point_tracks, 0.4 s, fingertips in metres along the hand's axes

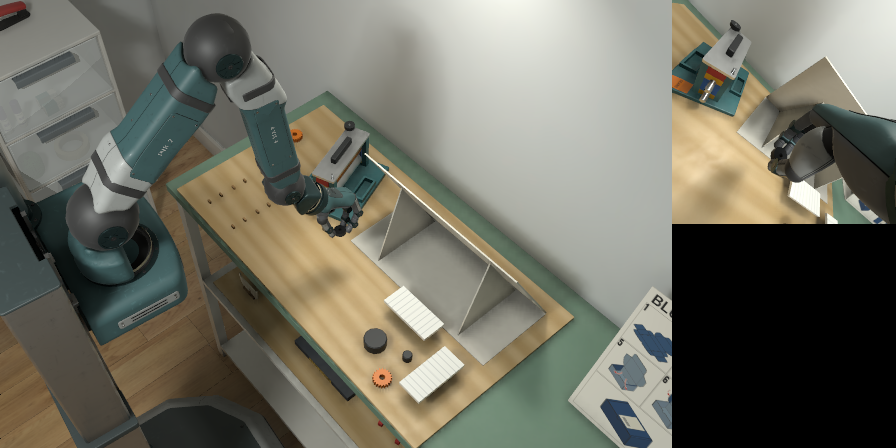R 7 7 1652, 8 68 73, 82 -46 34, 17, tips 15 29 124, 21 61 126, 4 62 126. Base. Camera 1467, -2 -62 -78
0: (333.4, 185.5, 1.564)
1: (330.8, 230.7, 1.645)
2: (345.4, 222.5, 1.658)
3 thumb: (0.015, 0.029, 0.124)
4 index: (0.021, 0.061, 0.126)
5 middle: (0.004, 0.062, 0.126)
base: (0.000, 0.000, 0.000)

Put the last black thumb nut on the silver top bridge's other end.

0: (328.4, 150.2, 1.624)
1: (330.3, 193.8, 1.708)
2: (337.5, 188.0, 1.718)
3 thumb: (0.017, 0.046, 0.119)
4 index: (0.020, 0.050, 0.121)
5 middle: (0.004, 0.056, 0.123)
